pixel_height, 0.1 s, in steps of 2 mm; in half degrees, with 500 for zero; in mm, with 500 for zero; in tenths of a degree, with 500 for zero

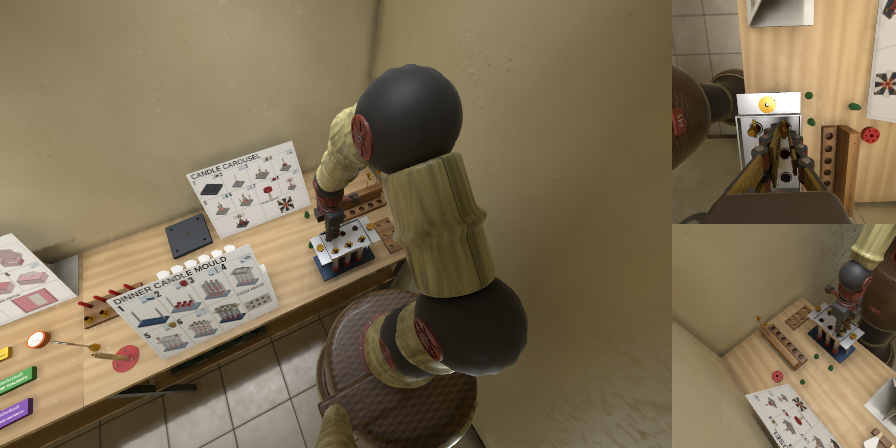R -16 823 440, 0 100 0, -44 -1 90, 13. Base. Camera 1846, 0 87 50, 100 0 0

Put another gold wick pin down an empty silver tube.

R330232510500500500495
